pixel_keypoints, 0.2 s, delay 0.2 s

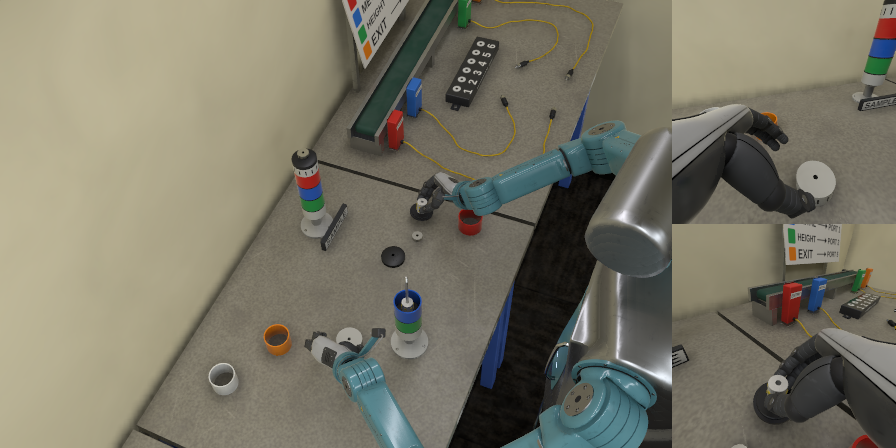R 214 -49 1912, -51 51 69, 1 -80 60, 17, tips 16 30 124, 21 63 125, 4 62 126. L 9 255 1665, 28 1 96, 94 21 -27, 70, tips 15 -4 124, 21 -89 125, 4 -90 125. Base. Camera 1554, -10 -60 -79

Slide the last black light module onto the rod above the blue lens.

R614415454584469455582458451t500508498i500494499m500496498 L487689500524685499483667500t500501500i500500500m500500500 B500500500
